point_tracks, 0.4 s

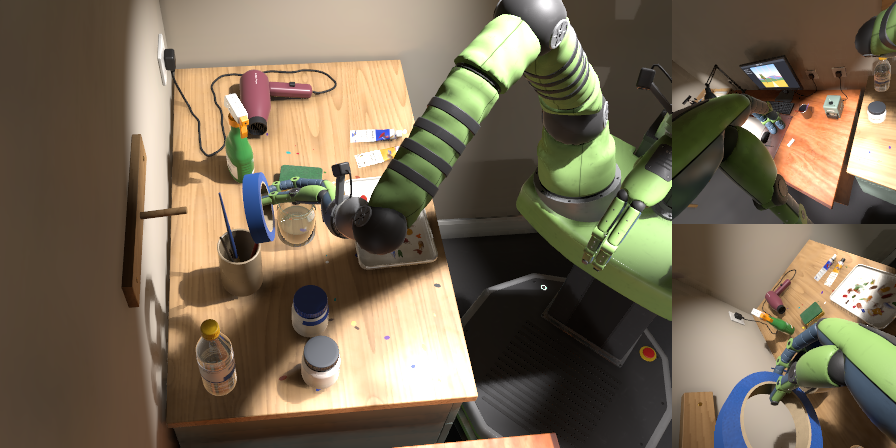R -115 -40 1235, -93 3 36, 32 -35 88, 12, tips 15 30 146, 24 57 144, 6 58 145. L 386 4 1026, -4 59 81, 63 -62 48, 118, tips 15 27 141, 23 -110 144, 6 -110 144. Camera 1329, 4 -59 -81
0: (332.9, 195.8, 1.193)
1: (261.1, 202.0, 1.221)
2: (269.0, 195.8, 1.250)
3: (0.015, 0.030, 0.146)
4: (0.024, 0.057, 0.144)
5: (0.006, 0.058, 0.145)
10: (649.9, 169.8, 0.929)
11: (638.3, 195.8, 1.059)
12: (593.4, 258.2, 0.993)
13: (0.015, 0.027, 0.141)
14: (0.023, -0.110, 0.144)
15: (0.006, -0.110, 0.144)

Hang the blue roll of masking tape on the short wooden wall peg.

0: (292.9, 198.7, 1.208)
1: (221.1, 202.5, 1.227)
2: (225.1, 197.6, 1.244)
3: (0.020, 0.055, 0.143)
4: (0.020, 0.037, 0.135)
5: (0.006, 0.046, 0.139)
10: (649.8, 169.8, 0.929)
11: (638.1, 195.8, 1.059)
12: (593.2, 258.2, 0.993)
